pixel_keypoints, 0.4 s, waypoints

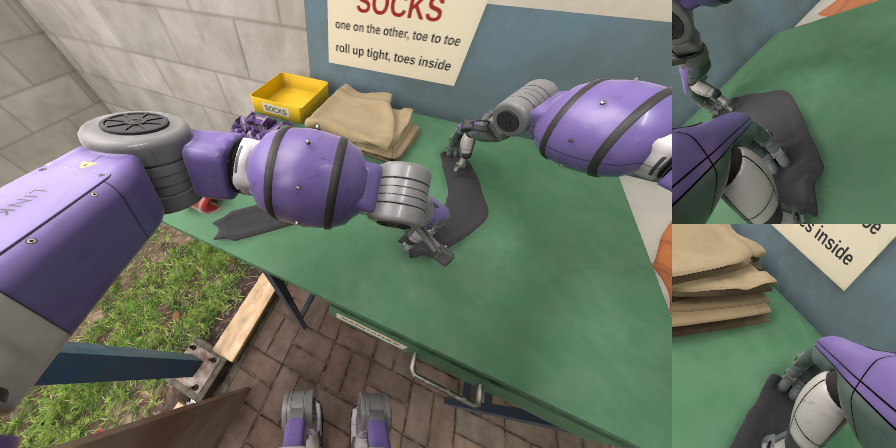R 322 -175 610, 0 57 82, 8 -82 57, 49, tips 15 14 124, 21 78 125, 4 77 125, -12 74 122. L 168 34 465, 0 57 82, -78 51 -35, 46, tips 15 -18 125, 21 -80 125, 4 -79 125, -12 -75 122. Base. Head 0 55. Camera 1236, 0 -57 -82

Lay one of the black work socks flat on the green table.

R641330477620406489616387473t502516498i500493500m500495500r500497500 L603456467570528475590504472t500500500i500502500m500502500r500498500 B500500500
